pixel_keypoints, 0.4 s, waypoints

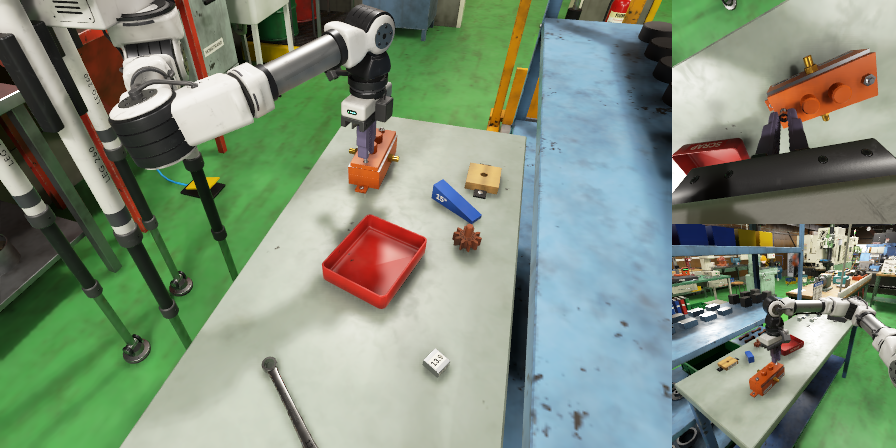R 59 -147 809, 3 73 69, 51 -60 61, 12. Base. Camera 536, -4 -72 -69

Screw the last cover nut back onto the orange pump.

R530304502526394504532385499
